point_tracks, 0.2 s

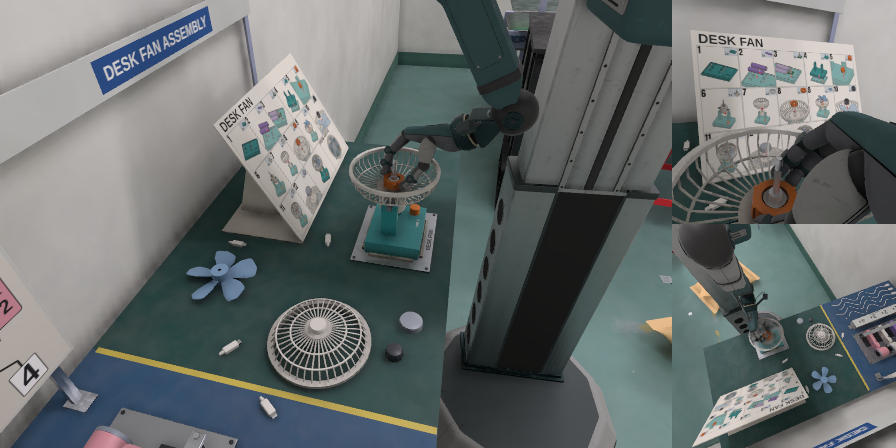R 115 -94 827, -53 79 32, -55 -61 57, 37, tips 14 20 124, 22 70 125, 4 73 125. Base. Camera 608, -4 -78 -63
0: (431.2, 121.4, 0.788)
1: (403.6, 182.7, 0.811)
2: (385.2, 166.9, 0.843)
3: (0.014, 0.020, 0.124)
4: (0.022, 0.070, 0.125)
5: (0.004, 0.073, 0.125)
base: (0.000, 0.000, 0.000)

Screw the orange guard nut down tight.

0: (430.8, 121.5, 0.788)
1: (405.5, 184.5, 0.808)
2: (383.1, 165.4, 0.847)
3: (0.015, 0.014, 0.124)
4: (0.022, 0.079, 0.125)
5: (0.004, 0.078, 0.125)
